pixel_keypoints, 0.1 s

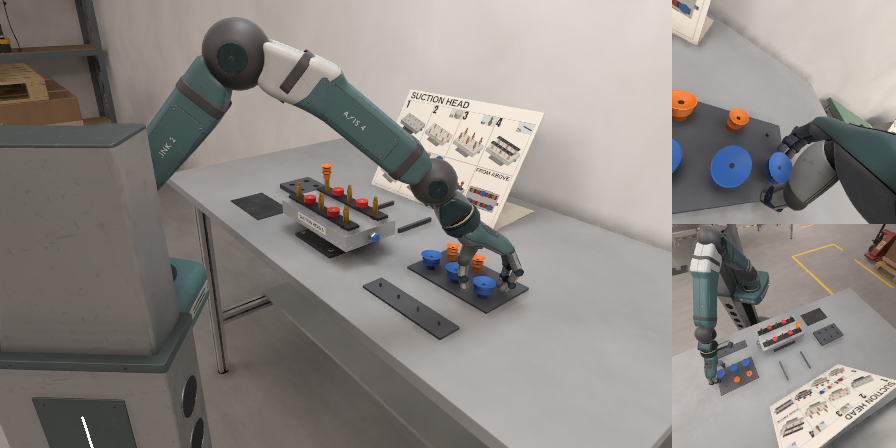R 271 110 877, 0 90 43, 100 -1 2, 53, tips 15 13 124, 24 81 125, 7 80 125. Base. Camera 511, -1 -90 -43

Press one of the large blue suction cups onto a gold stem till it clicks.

R655503502624591502666590502t500500500i500500500m500500500 B500500500
